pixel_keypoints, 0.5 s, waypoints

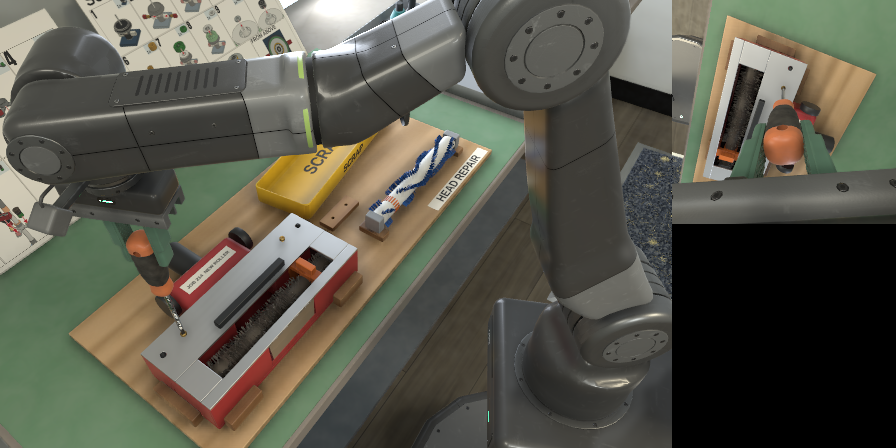R -217 32 631, 3 67 74, -98 -13 16, 31. Base. Camera 1600, -3 -67 -74

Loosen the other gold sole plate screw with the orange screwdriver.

R277430504325527526297561479 B500500500
